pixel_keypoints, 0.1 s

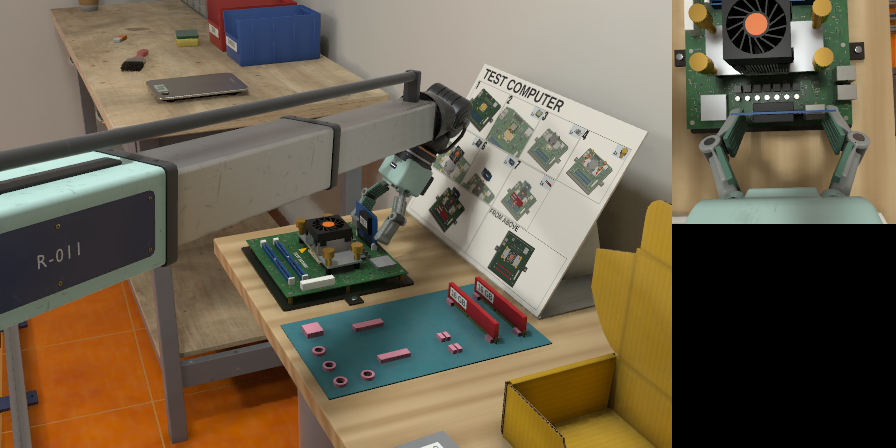R 56 7 1387, -53 84 15, -38 -39 84, 83. Base. Camera 628, -1 -91 -42

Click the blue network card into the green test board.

R571414500547526496519486504 B500500500
